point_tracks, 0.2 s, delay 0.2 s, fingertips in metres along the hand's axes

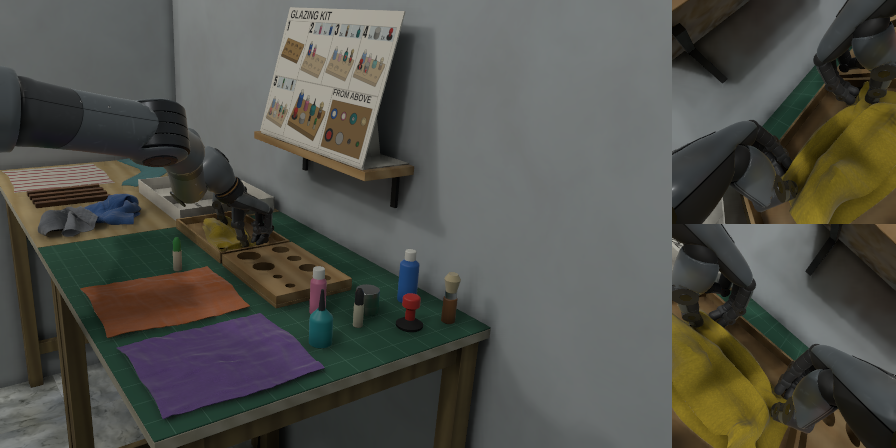R -196 38 1450, -2 94 33, 79 -19 58, 11, tips 17 31 124, 25 58 125, 6 60 124, -13 40 67. L -265 -11 1587, -2 94 33, -97 6 -24, 13, tips 17 -29 123, 25 -61 124, 6 -57 125, -13 -40 67. Base. Camera 531, 5 -95 -32
0: (249.3, 190.0, 1.410)
1: (244.7, 240.9, 1.440)
2: (256.5, 238.2, 1.459)
3 thumb: (0.017, 0.031, 0.124)
4 index: (0.025, 0.058, 0.125)
5 middle: (0.006, 0.060, 0.124)
6 ring: (-0.013, 0.040, 0.067)
10: (229.2, 173.1, 1.547)
11: (224.2, 219.2, 1.583)
12: (237.4, 218.4, 1.591)
13 thumb: (0.017, -0.029, 0.123)
14 index: (0.025, -0.061, 0.124)
15 middle: (0.006, -0.057, 0.125)
16 ring: (-0.013, -0.040, 0.067)
base: (0.000, 0.000, 0.000)

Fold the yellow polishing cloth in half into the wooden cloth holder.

0: (249.4, 190.4, 1.410)
1: (247.0, 240.8, 1.444)
2: (254.5, 239.0, 1.456)
3 thumb: (0.017, 0.039, 0.124)
4 index: (0.023, 0.049, 0.125)
5 middle: (0.006, 0.052, 0.125)
10: (229.3, 173.4, 1.548)
11: (227.0, 219.4, 1.585)
12: (234.9, 218.9, 1.590)
13 thumb: (0.016, -0.036, 0.124)
14 index: (0.025, -0.054, 0.125)
15 middle: (0.006, -0.049, 0.125)
16 ring: (-0.013, -0.039, 0.067)
